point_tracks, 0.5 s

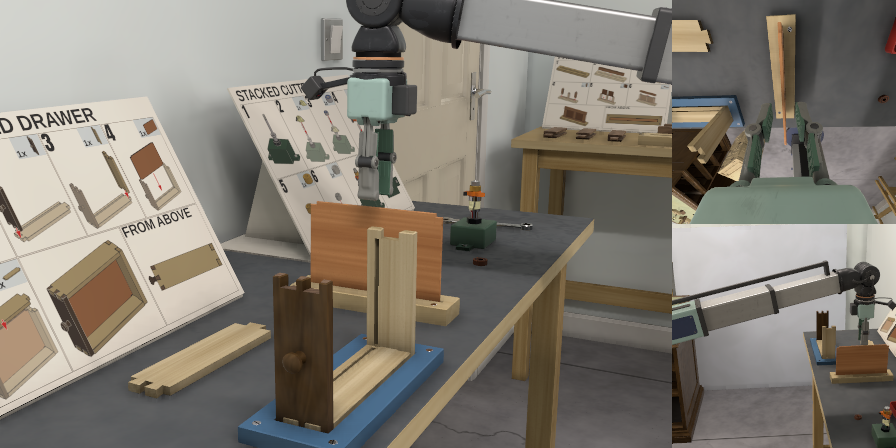R 50 -49 1032, -1 98 21, 46 -18 87, 30. Camera 354, 0 -97 -23
0: (376.8, 88.5, 1.007)
1: (366.4, 187.1, 1.010)
2: (382.9, 181.6, 1.053)

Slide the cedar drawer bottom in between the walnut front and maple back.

0: (375.1, 127.0, 1.016)
1: (364.9, 224.6, 1.019)
2: (381.0, 217.6, 1.063)
